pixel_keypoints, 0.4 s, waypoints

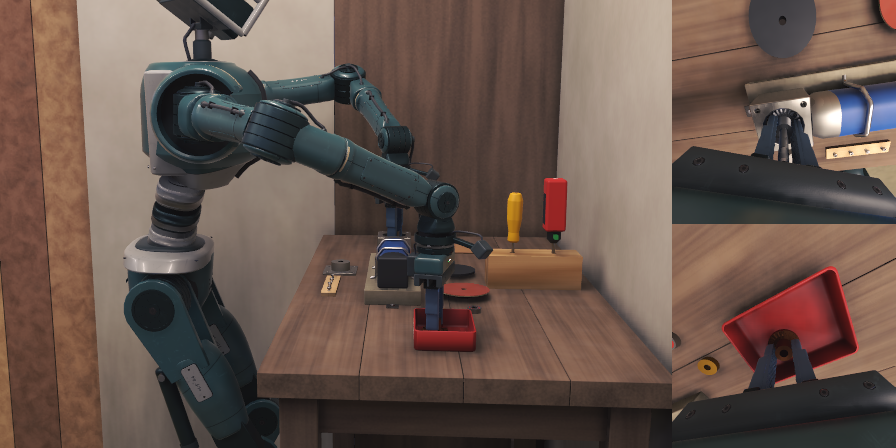R 168 164 1406, 1 98 19, -32 19 -93, 22. L 132 21 1847, 1 98 18, -45 17 -88, 20. Base. Camera 448, 0 -98 -18

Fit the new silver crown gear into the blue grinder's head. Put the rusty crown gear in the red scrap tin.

R598544501600640504594653498 L558433501552516497562509504 B500500500
